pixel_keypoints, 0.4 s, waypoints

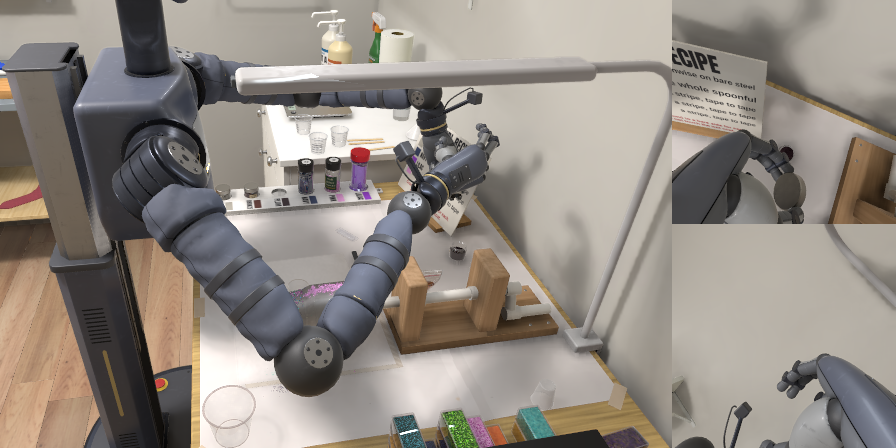R 238 -163 1060, 12 -57 81, 93 -21 -29, 55, tips 15 12 124, 24 82 126, 6 82 126, -10 40 66, -22 39 60. L 258 -72 1247, 2 97 -23, -46 -19 -86, 34, tips 15 -21 124, 24 -70 125, 7 -70 125, -10 -43 56, -22 -42 51. Base. Camera 811, 3 -83 -56

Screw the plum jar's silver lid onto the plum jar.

R630416498604377499646361498t500499500i500500500m500500500l500500500 L614423501617502551622495539t502484497i499508498m500508498r500500500l501500500
